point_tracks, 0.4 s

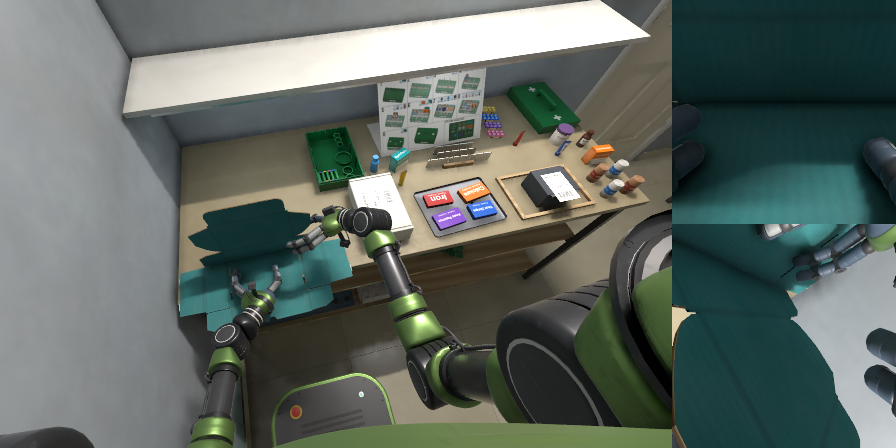R -107 32 883, -89 33 31, -9 54 -83, 93, tips 0 -55 146, 12 55 146, -12 55 146. L -241 146 954, -23 -62 75, 97 -14 19, 94, tips 0 56 146, 12 -55 146, -12 -55 147. Base. Head -13 58. Camera 1707, 0 -53 -85
0: (334.9, 220.2, 0.846)
1: (300.5, 223.3, 0.930)
2: (292.7, 246.4, 0.836)
3: (0.000, -0.055, 0.146)
4: (0.012, 0.055, 0.146)
5: (-0.012, 0.055, 0.146)
10: (257.5, 303.1, 0.863)
11: (274.5, 268.1, 0.964)
12: (236.3, 274.3, 0.943)
13: (0.000, 0.056, 0.146)
14: (0.012, -0.055, 0.146)
15: (-0.012, -0.055, 0.147)
base: (0.000, 0.000, 0.000)
head: (-0.230, 1.018)

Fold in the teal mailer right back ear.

0: (336.5, 213.6, 0.918)
1: (304.9, 217.0, 1.004)
2: (296.8, 236.3, 0.907)
3: (0.000, -0.056, 0.145)
10: (258.3, 303.7, 0.867)
11: (275.1, 269.2, 0.970)
12: (236.3, 275.4, 0.946)
13: (0.000, 0.058, 0.146)
15: (-0.012, -0.054, 0.147)
